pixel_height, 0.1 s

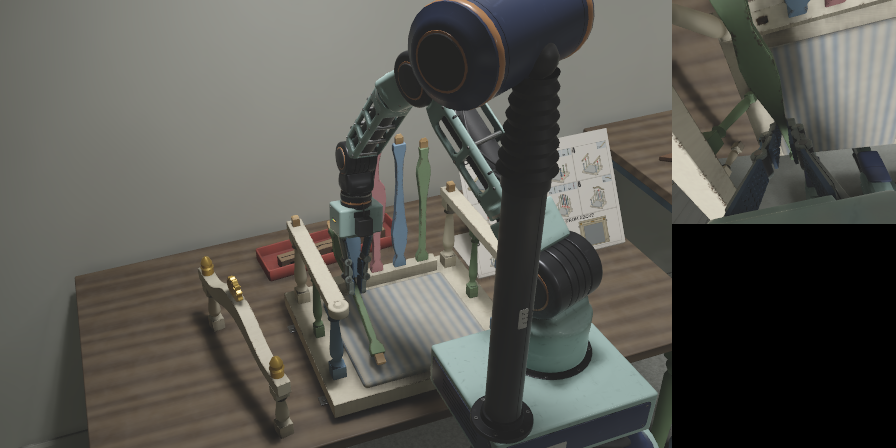R -8 1030 1300, -4 98 -20, 92 11 36, 13. Base. Camera 1169, -3 56 83, 100 5 0

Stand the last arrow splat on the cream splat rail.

R350266163515497510487
